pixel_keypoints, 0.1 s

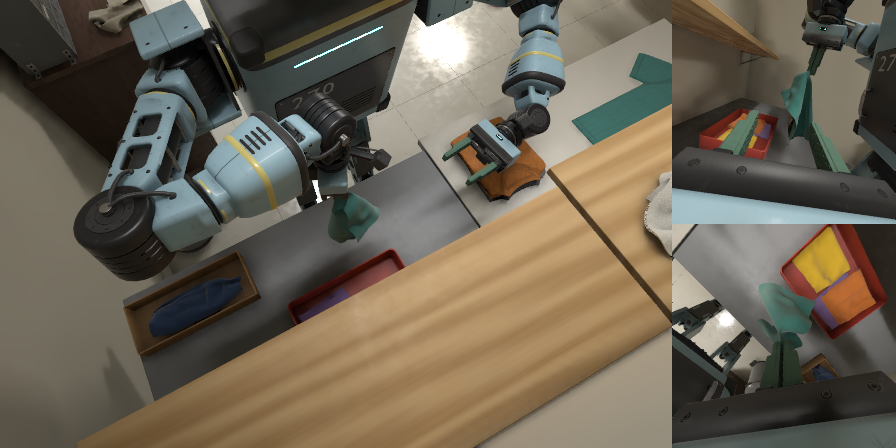R 4 -60 803, 10 42 90, 2 90 -43, 2. L 269 -123 898, -82 53 -24, -58 -75 33, 65. Base. Camera 1045, -6 -37 -93

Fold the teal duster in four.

R500381467507430472508449467 L662376501610392492636433492 B500500500
